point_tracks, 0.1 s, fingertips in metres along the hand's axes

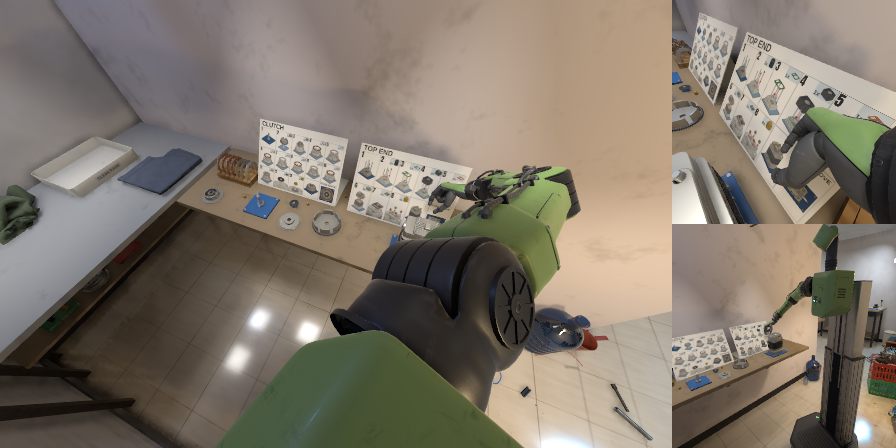R 364 -65 837, -40 65 65, -16 -75 65, 15, tips 15 26 124, 15 68 125, 7 44 74, -10 40 66. Base. Head -49 54. Camera 807, 0 -58 -81
0: (456.6, 180.9, 0.759)
1: (434.6, 209.0, 0.826)
2: (430.5, 202.5, 0.848)
3 thumb: (0.015, 0.026, 0.124)
4 index: (0.015, 0.068, 0.125)
5 middle: (0.007, 0.044, 0.074)
6 ring: (-0.010, 0.040, 0.066)
base: (0.000, 0.000, 0.000)
head: (-0.850, 0.950)

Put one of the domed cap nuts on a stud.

0: (464.5, 191.6, 0.761)
1: (444.7, 219.5, 0.830)
2: (440.3, 212.5, 0.855)
3 thumb: (0.015, 0.024, 0.124)
4 index: (0.015, 0.069, 0.126)
5 middle: (0.006, 0.044, 0.074)
6 ring: (-0.010, 0.040, 0.067)
head: (-0.848, 0.950)
